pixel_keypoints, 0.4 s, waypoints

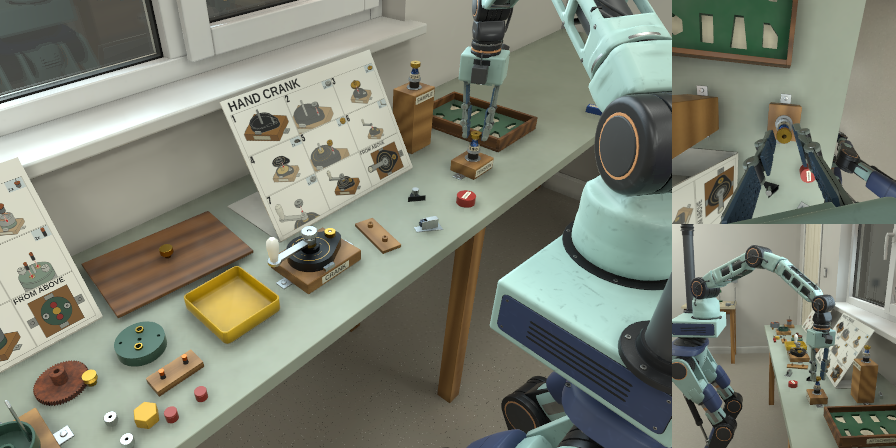R 330 -223 1274, 4 81 58, 91 21 -36, 32. Camera 1418, -3 -81 -58

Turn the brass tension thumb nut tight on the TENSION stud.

R644284500629355499646360501
